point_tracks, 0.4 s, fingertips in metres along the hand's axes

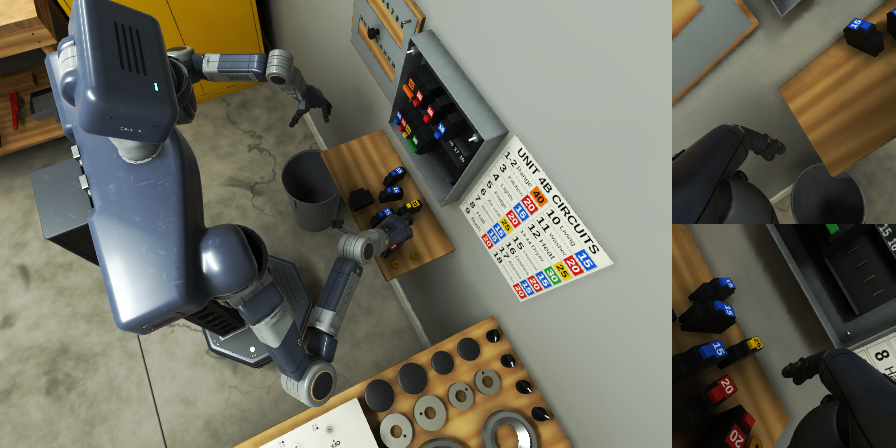R 172 37 1083, 32 36 87, 61 -79 10, 96, tips 16 -13 123, 24 104 125, 6 106 126, -10 40 66, -21 39 60. L -82 -323 1178, -22 46 86, -88 28 -38, 96, tips 15 12 123, 23 -104 125, 6 -106 125, -10 -40 66, -22 -39 59. Base. Camera 1989, 3 -39 -92
0: (386.5, 220.4, 0.978)
1: (382.9, 251.9, 1.077)
2: (406.8, 220.0, 1.089)
3 thumb: (0.016, -0.013, 0.123)
4 index: (0.024, 0.104, 0.125)
5 middle: (0.006, 0.106, 0.126)
6 ring: (-0.010, 0.040, 0.066)
7 little: (-0.021, 0.039, 0.060)
10: (315.4, 90.3, 1.075)
11: (291.5, 123.0, 1.156)
12: (325.2, 116.3, 1.200)
13 thumb: (0.015, 0.012, 0.123)
14 index: (0.023, -0.104, 0.125)
15 middle: (0.006, -0.106, 0.125)
16 ring: (-0.010, -0.040, 0.066)
17 little: (-0.022, -0.039, 0.059)
base: (0.000, 0.000, 0.000)

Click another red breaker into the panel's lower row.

0: (392.9, 229.5, 0.980)
1: (381.9, 249.6, 1.098)
2: (411.5, 222.6, 1.091)
3 thumb: (0.016, -0.014, 0.123)
4 index: (0.024, 0.106, 0.125)
7 little: (-0.021, 0.039, 0.059)
10: (315.4, 90.4, 1.075)
11: (291.5, 123.1, 1.157)
12: (325.2, 116.4, 1.201)
14 index: (0.023, -0.106, 0.125)
15 middle: (0.006, -0.107, 0.125)
17 little: (-0.021, -0.039, 0.059)
